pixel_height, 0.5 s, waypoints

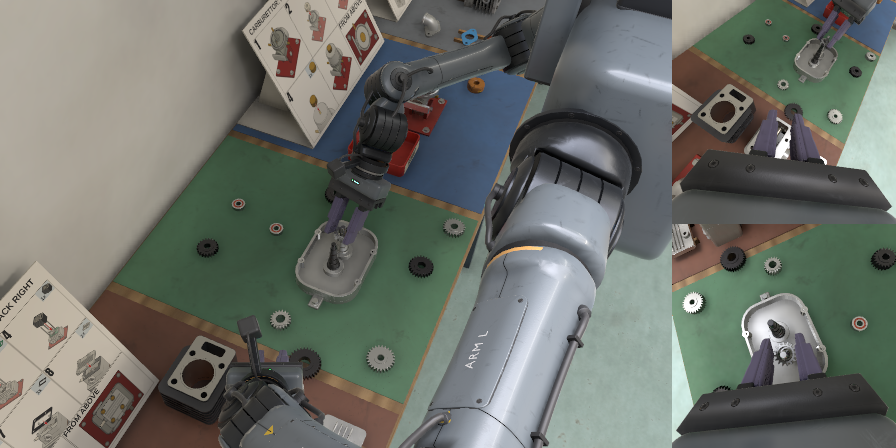R 24 989 764, -34 83 -45, -80 0 61, 32. L -79 886 447, -1 71 71, 100 0 1, 22. Base. Camera 1068, 1 78 62, 100 -1 0

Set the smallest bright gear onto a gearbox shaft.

R339240049500500500490 L271361182
